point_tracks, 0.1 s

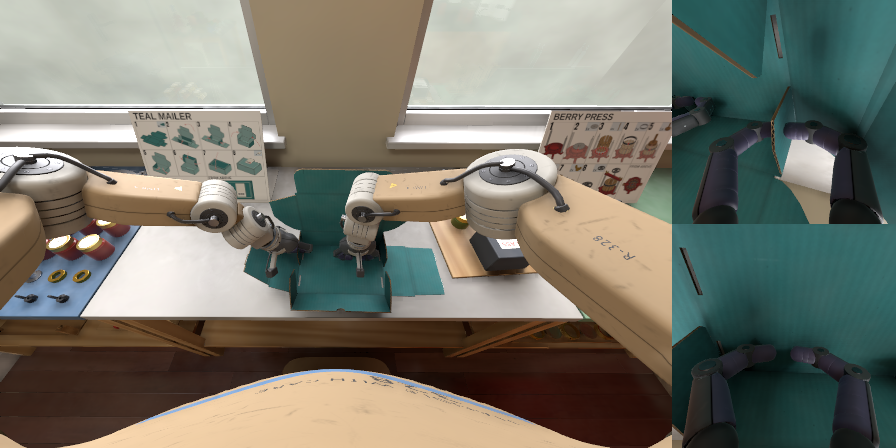R 56 105 674, 1 46 89, -100 -1 2, 14, tips 0 -16 129, 0 14 129. L -104 79 656, 32 31 89, -94 6 32, 0, tips 0 8 126, 0 -8 131. Base. Head 0 52. Camera 1401, 0 -62 -79
0: (356.9, 242.8, 0.568)
1: (359.4, 258.1, 0.674)
2: (348.0, 258.0, 0.675)
3: (0.000, -0.016, 0.129)
4: (0.000, 0.014, 0.129)
10: (276.8, 240.5, 0.549)
11: (296.6, 250.2, 0.659)
12: (302.7, 250.1, 0.653)
13: (0.000, 0.008, 0.126)
14: (0.000, -0.008, 0.131)
base: (0.000, 0.000, 0.000)
head: (0.001, 0.901)

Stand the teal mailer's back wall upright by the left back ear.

0: (363.0, 232.6, 0.518)
1: (366.7, 250.9, 0.625)
2: (349.5, 250.9, 0.624)
3: (0.000, -0.023, 0.131)
4: (0.000, 0.022, 0.131)
10: (277.2, 241.1, 0.553)
11: (296.7, 251.1, 0.664)
12: (302.8, 251.0, 0.657)
13: (0.000, -0.001, 0.123)
14: (0.000, 0.014, 0.116)
head: (0.004, 0.899)
